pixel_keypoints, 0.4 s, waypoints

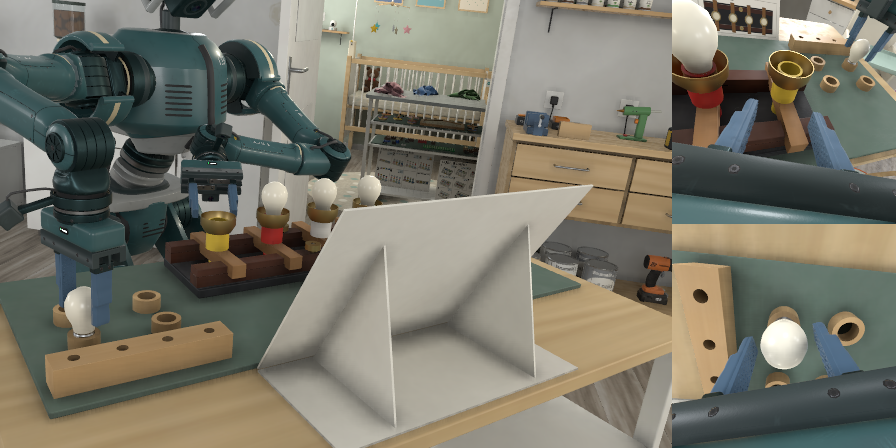R -321 104 822, -10 95 30, -80 -26 55, 61. L -215 -25 1142, 20 65 -73, -96 -1 -27, 56. Base. Camera 444, 10 -95 -30

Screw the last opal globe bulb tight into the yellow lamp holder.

R247489501258630514240614488 L375418500 B500500500
